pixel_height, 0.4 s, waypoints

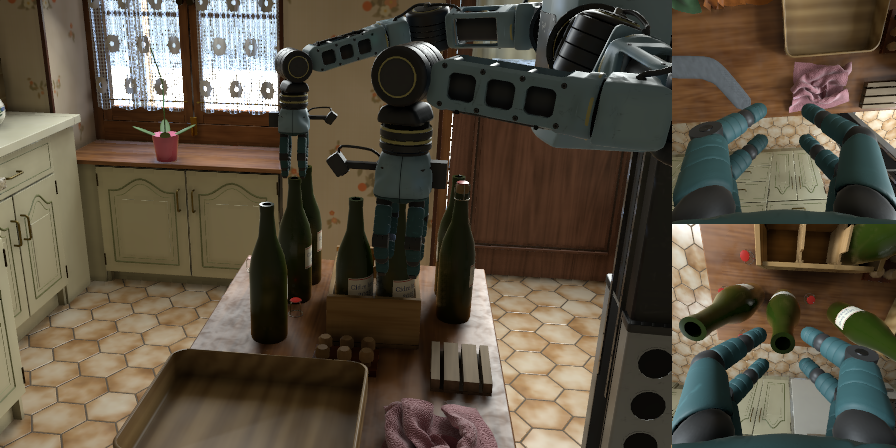R -84 413 1493, 0 100 0, -2 0 -100, 32, tips 19 -24 131, 19 24 131, -19 24 131, -19 -24 131. L 83 331 800, 0 100 0, 20 0 98, 33, tips 18 24 131, 19 -24 131, -19 -25 131, -19 25 131. Base. Camera 724, 0 34 94, 100 -1 0

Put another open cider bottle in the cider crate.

R293201233499500501499t500500500i500500500m500500500r500499500 L399256392500500500499t500500500i500500500m500500500r500500500 B500500500
